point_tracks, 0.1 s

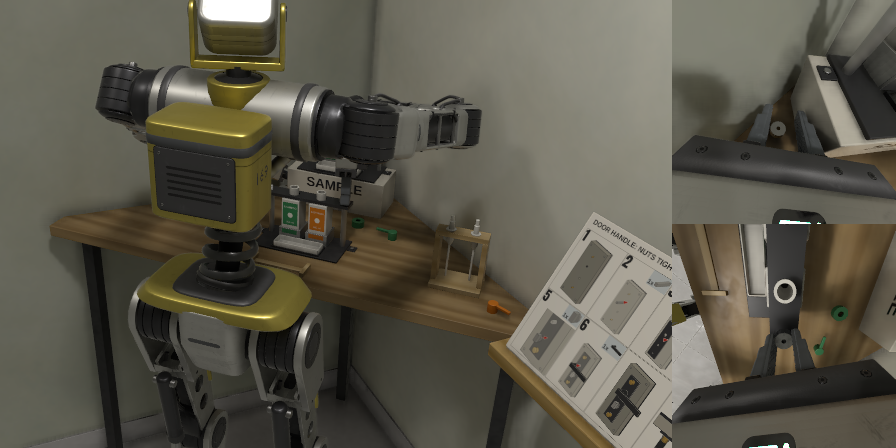R 22 -62 1704, -5 89 45, 9 -44 89, 22. L -144 -136 2013, 46 16 87, 82 29 -48, 32. Base. Camera 848, 5 -89 -45
0: (347.5, 147.7, 1.650)
1: (343.9, 199.9, 1.685)
2: (345.4, 192.4, 1.722)
10: (258.5, 163.7, 1.908)
11: (290.1, 176.1, 2.001)
12: (275.0, 171.2, 2.026)
base: (0.000, 0.000, 0.000)

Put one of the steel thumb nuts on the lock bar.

0: (347.1, 148.2, 1.650)
1: (341.7, 199.2, 1.690)
2: (346.7, 194.0, 1.717)
10: (258.4, 163.7, 1.909)
11: (290.0, 176.0, 2.001)
12: (275.0, 171.1, 2.026)
